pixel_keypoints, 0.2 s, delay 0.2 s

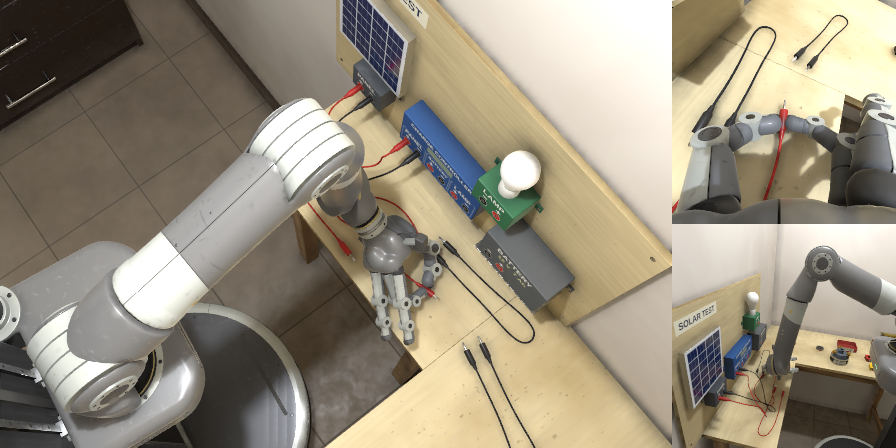R 172 126 1388, 59 68 44, -55 73 -40, 4, tips 0 -16 158, 30 108 170, 0 11 161, -30 110 169. Base. Camera 1388, 0 -30 -95

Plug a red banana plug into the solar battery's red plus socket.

R554533496592591496587602497t500509495i500494504m500484491r500489506 B500500500
